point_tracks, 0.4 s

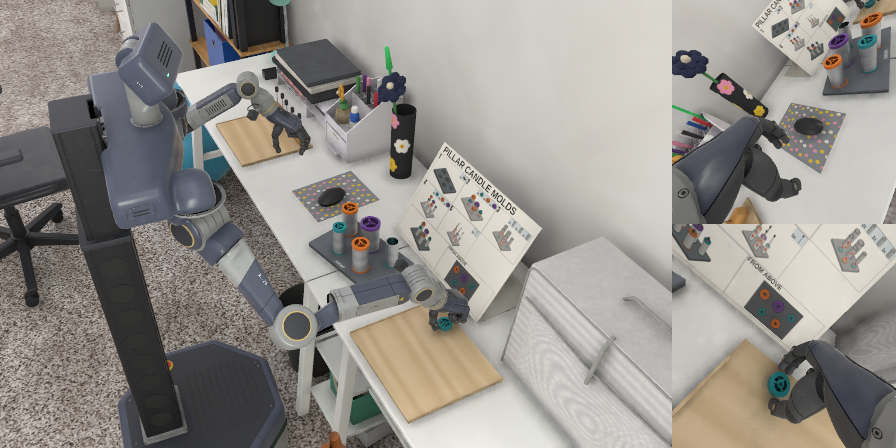R 275 245 1703, 1 76 65, 86 -34 39, 44, tips 15 17 124, 23 77 125, 7 77 125, -10 40 66, -21 39 59. L -140 -228 2064, 1 77 64, -100 -4 7, 55, tips 15 -12 125, 24 -82 125, 6 -81 125, -10 -40 66, -22 -39 59. Base. Camera 1323, -1 -76 -65
0: (448.8, 286.9, 1.625)
1: (433.9, 325.4, 1.690)
2: (454.2, 315.3, 1.715)
3: (0.015, 0.017, 0.124)
4: (0.023, 0.077, 0.125)
5: (0.007, 0.077, 0.125)
6: (-0.010, 0.040, 0.066)
7: (-0.021, 0.039, 0.059)
10: (286.9, 114.3, 1.986)
11: (277.0, 148.0, 2.066)
12: (301.3, 148.8, 2.061)
13: (0.015, -0.012, 0.125)
14: (0.024, -0.082, 0.125)
15: (0.006, -0.081, 0.125)
16: (-0.010, -0.040, 0.066)
17: (-0.022, -0.039, 0.059)
base: (0.000, 0.000, 0.000)

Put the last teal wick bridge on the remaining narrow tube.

0: (448.7, 287.5, 1.627)
1: (433.5, 326.1, 1.692)
2: (454.4, 315.7, 1.718)
3: (0.015, 0.018, 0.124)
4: (0.023, 0.076, 0.125)
5: (0.007, 0.076, 0.125)
7: (-0.021, 0.039, 0.060)
10: (286.9, 114.3, 1.987)
11: (276.9, 148.0, 2.066)
12: (301.3, 148.8, 2.061)
17: (-0.021, -0.039, 0.060)
